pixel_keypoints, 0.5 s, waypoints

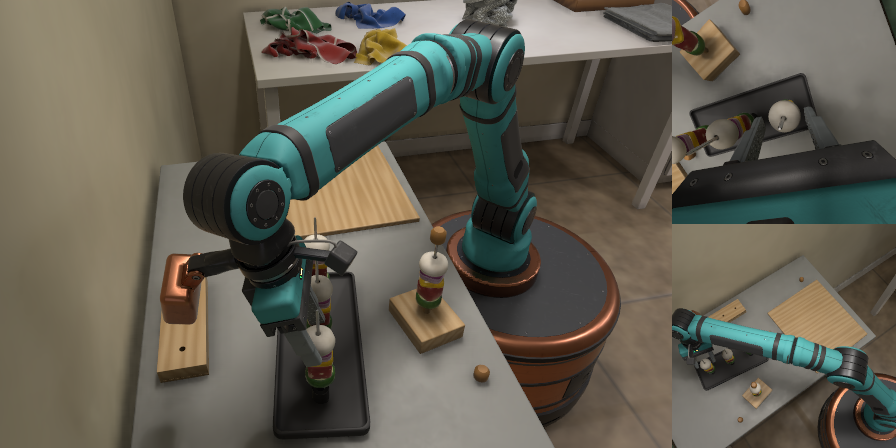R -29 140 657, 32 75 58, -4 63 -78, 55. Camera 660, 0 -78 -63

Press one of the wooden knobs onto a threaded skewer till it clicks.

R412476501454556499446619499
